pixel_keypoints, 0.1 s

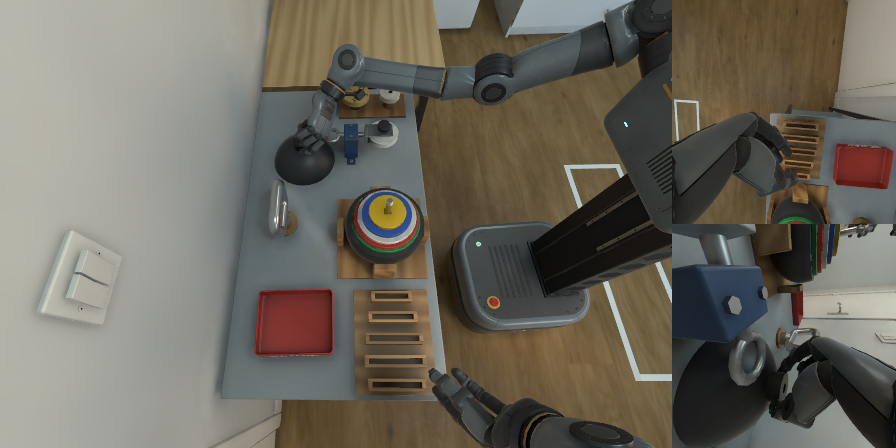R -92 -217 874, -71 32 63, 3 91 -42, 21, tips 16 21 123, 26 72 124, 6 44 71, -13 40 63. L 153 232 482, -53 -32 79, -42 -71 -57, 20, tips 17 -29 124, 25 -65 125, 6 -65 124, -14 -65 121. Camera 774, -4 -42 -91

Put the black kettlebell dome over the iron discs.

R494338493462368490462380497t505537487i497466486m500500497r500500497 L684845500601730503607745497t500500500i500500500m500500501r500500500
